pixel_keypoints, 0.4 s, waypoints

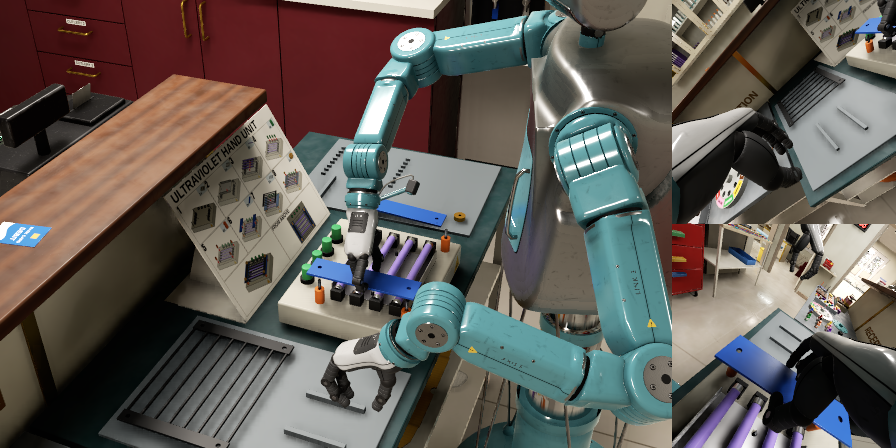R 65 106 1516, 18 85 50, -38 53 -76, 28, tips 16 18 107, 16 77 108, 6 45 63. L 37 251 1176, 2 83 56, 94 18 -29, 30, tips 15 -24 124, 23 -69 125, 7 -70 125. Base. Camera 1070, -2 -83 -56

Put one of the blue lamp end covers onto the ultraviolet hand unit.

R523507500536581495529596503t500508498i502490497m500500500 L524665500540764501510752500t500499500i500500500m500500500 B500500500
